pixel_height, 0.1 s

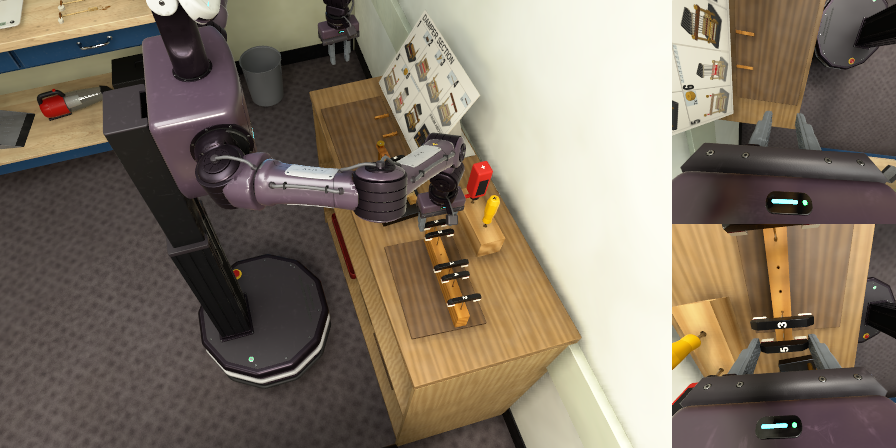R 218 1106 724, 0 100 0, -98 0 -20, 68. L -31 969 1239, 0 100 0, -95 0 -32, 33. Base. Camera 1229, -4 83 55, 100 4 0

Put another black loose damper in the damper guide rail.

R435222123500500500458 L339057260500500500500 B500500500
